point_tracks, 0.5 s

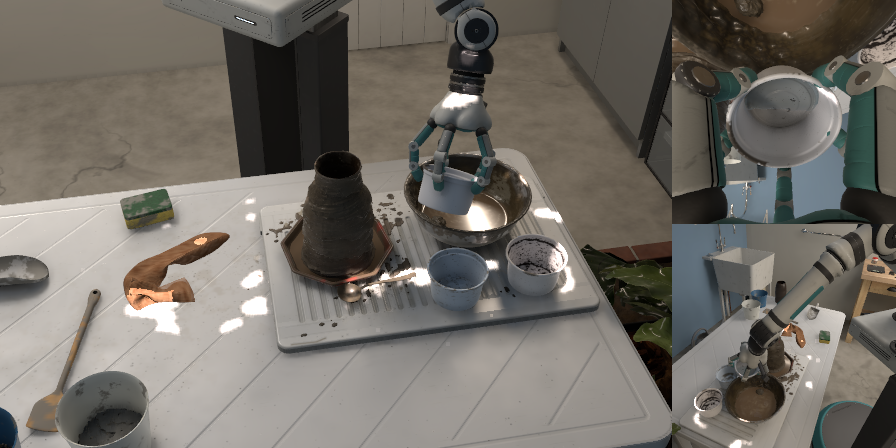R 198 -79 1396, -13 96 26, 14 28 -95, 91, tips 0 -51 146, 51 -17 146, 32 44 146, -32 45 146, -51 -17 146. Camera 1051, -2 -75 -66
0: (461.4, 108.5, 1.365)
1: (441.0, 170.4, 1.449)
2: (458.7, 184.9, 1.344)
3: (0.000, -0.051, 0.146)
4: (0.051, -0.017, 0.146)
5: (0.032, 0.044, 0.146)
6: (-0.032, 0.045, 0.146)
7: (-0.051, -0.017, 0.146)

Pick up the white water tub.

0: (471.1, 108.8, 1.408)
1: (444.9, 175.2, 1.457)
2: (464.2, 176.0, 1.364)
3: (0.000, -0.043, 0.145)
4: (0.039, -0.013, 0.144)
5: (0.025, 0.035, 0.144)
6: (-0.025, 0.034, 0.144)
7: (-0.039, -0.012, 0.144)
